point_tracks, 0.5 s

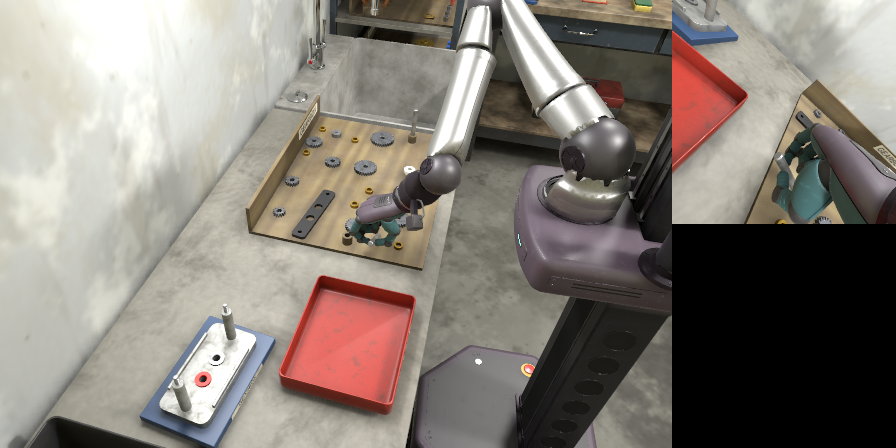R 77 44 1120, 0 71 70, -97 -19 18, 1, tips 18 35 105, 19 56 108, 7 45 62, -10 42 56, -22 42 51. Base. Camera 1697, 1 -73 -68
0: (374.5, 202.0, 1.036)
1: (376.1, 244.5, 1.119)
2: (366.5, 242.6, 1.122)
3: (0.018, 0.035, 0.105)
4: (0.019, 0.056, 0.108)
5: (0.007, 0.045, 0.062)
6: (-0.010, 0.042, 0.056)
7: (-0.022, 0.042, 0.051)
base: (0.000, 0.000, 0.000)

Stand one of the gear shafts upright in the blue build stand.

0: (378.0, 178.5, 1.060)
1: (372.1, 231.7, 1.112)
2: (363.5, 228.7, 1.118)
3: (0.019, 0.044, 0.101)
4: (0.021, 0.046, 0.102)
6: (-0.011, 0.042, 0.057)
7: (-0.021, 0.042, 0.051)
